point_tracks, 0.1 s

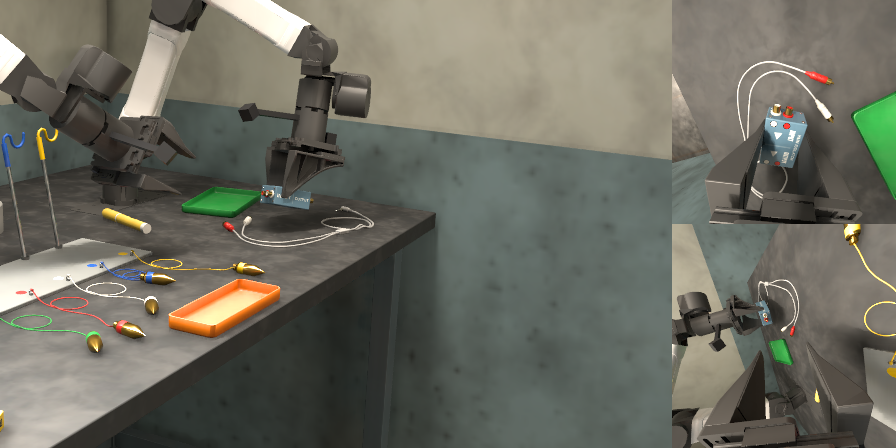R -226 -75 1381, 52 38 77, -31 92 -24, 56. L -97 -55 1569, -14 99 -3, -57 -5 82, 45. Camera 413, 6 -97 -25
0: (123.3, 134.7, 1.289)
1: (189.2, 148.2, 1.390)
2: (171.0, 195.4, 1.372)
10: (287.1, 118.4, 1.573)
11: (266.7, 189.2, 1.596)
12: (287.1, 190.2, 1.543)

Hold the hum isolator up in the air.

0: (123.4, 134.7, 1.289)
1: (189.4, 148.2, 1.390)
2: (171.0, 195.4, 1.372)
10: (278.6, 122.8, 1.536)
11: (255.9, 194.9, 1.547)
12: (270.4, 194.3, 1.500)
